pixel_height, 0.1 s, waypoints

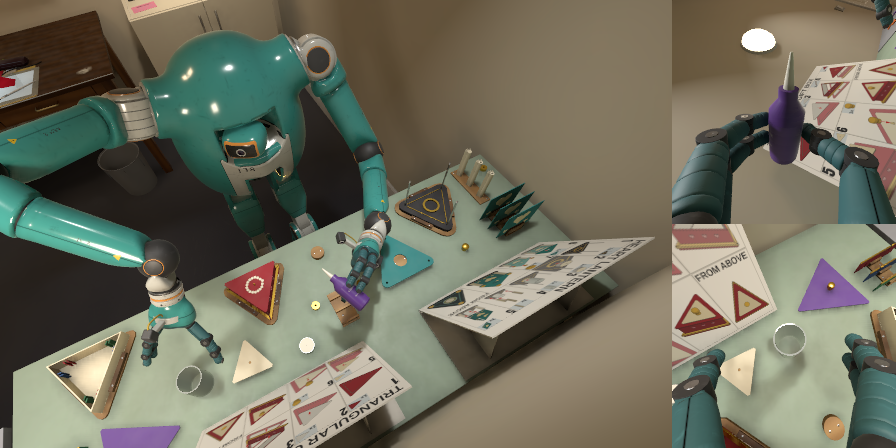R -357 736 140, -1 82 -58, -100 0 3, 126, tips 0 -75 145, 12 74 146, -12 74 146. L 1 673 259, -32 -34 -89, -43 88 -19, 31, tips 0 26 145, 12 -22 147, -12 -22 147. Base. Camera 886, -4 85 53, 100 5 0

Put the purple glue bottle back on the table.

R183356150500500500499t500500500i500499500m500499500 L356292212506495513485t500488497i500510497m500510497 B500500500
